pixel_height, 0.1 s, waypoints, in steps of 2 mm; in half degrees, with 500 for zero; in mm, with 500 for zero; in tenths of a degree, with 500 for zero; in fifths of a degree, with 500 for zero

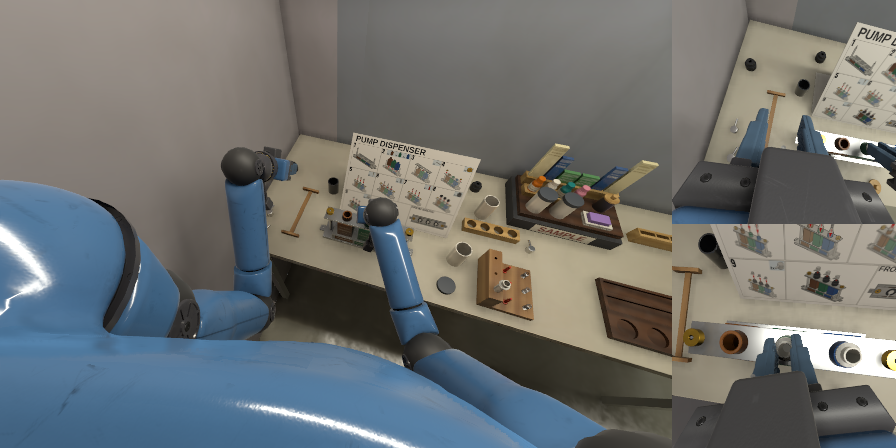R 109 694 456, 1 86 52, 100 1 -4, 19. L -141 531 515, 19 71 68, 96 0 -27, 38. Base. Head 18 58. Camera 1653, 0 85 53, 100 0 0

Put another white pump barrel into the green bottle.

R369216479499500500514 L285166561500501501500 B499499500 E499500
